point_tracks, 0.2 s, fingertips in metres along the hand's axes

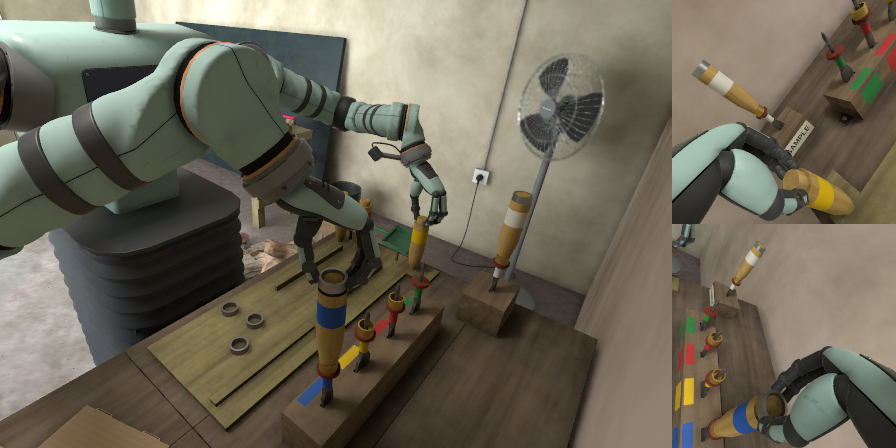R -2 52 393, -5 88 47, 100 3 4, 24, tips 13 19 104, 20 56 105, 5 56 106. L 183 -12 789, -4 88 48, -65 -39 65, 18, tips 13 -23 104, 20 -52 106, 5 -55 105. Base. Camera 491, 5 -87 -48
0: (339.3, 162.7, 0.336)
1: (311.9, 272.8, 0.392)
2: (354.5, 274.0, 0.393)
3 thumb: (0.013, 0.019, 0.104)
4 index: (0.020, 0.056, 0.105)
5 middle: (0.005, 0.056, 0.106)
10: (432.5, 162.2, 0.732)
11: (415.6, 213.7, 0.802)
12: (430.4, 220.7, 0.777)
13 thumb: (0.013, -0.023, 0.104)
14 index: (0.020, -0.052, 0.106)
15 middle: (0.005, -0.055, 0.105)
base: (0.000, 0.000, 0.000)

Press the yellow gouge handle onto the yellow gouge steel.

0: (338.6, 163.2, 0.336)
1: (318.6, 273.2, 0.393)
2: (347.0, 274.1, 0.394)
3 thumb: (0.014, 0.036, 0.100)
4 index: (0.019, 0.050, 0.104)
5 middle: (0.005, 0.047, 0.103)
10: (432.4, 162.5, 0.732)
11: (418.3, 215.3, 0.797)
12: (427.3, 219.6, 0.782)
13 thumb: (0.014, -0.034, 0.101)
14 index: (0.019, -0.047, 0.104)
15 middle: (0.005, -0.049, 0.103)
